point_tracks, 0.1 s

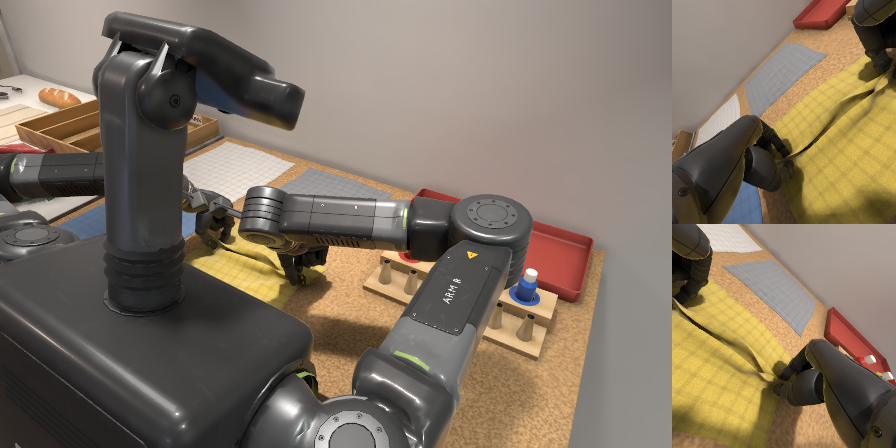R -73 94 860, -3 82 57, 45 -50 75, 0, tips 15 38 125, 16 52 126, 7 44 66, -10 40 59, -21 40 54. L -239 36 945, -3 83 56, -63 43 -65, 0, tips 16 -36 121, 17 -53 121, 6 -44 72, -10 -40 64, -21 -39 58. Base. Camera 1380, 3 -83 -56
0: (294.3, 220.1, 0.792)
1: (292.8, 277.1, 0.852)
2: (298.3, 270.9, 0.867)
3: (0.015, 0.038, 0.125)
4: (0.016, 0.052, 0.126)
5: (0.007, 0.044, 0.066)
6: (-0.010, 0.040, 0.059)
7: (-0.021, 0.040, 0.054)
10: (209.8, 189.3, 0.878)
11: (213.3, 242.8, 0.939)
12: (221.1, 238.4, 0.952)
13: (0.016, -0.036, 0.121)
14: (0.017, -0.053, 0.121)
15: (0.006, -0.044, 0.072)
16: (-0.010, -0.040, 0.064)
17: (-0.021, -0.039, 0.058)
base: (0.000, 0.000, 0.000)

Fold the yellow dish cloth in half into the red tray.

0: (294.4, 220.8, 0.792)
1: (293.0, 277.8, 0.853)
2: (298.5, 271.5, 0.868)
3: (0.019, 0.072, 0.109)
4: (0.023, 0.020, 0.108)
5: (0.007, 0.044, 0.064)
6: (-0.010, 0.041, 0.058)
7: (-0.021, 0.040, 0.052)
10: (210.1, 189.9, 0.879)
11: (213.3, 243.5, 0.939)
12: (221.1, 239.0, 0.952)
13: (0.018, -0.054, 0.114)
14: (0.020, -0.038, 0.114)
15: (0.006, -0.044, 0.069)
16: (-0.010, -0.040, 0.061)
17: (-0.020, -0.039, 0.055)
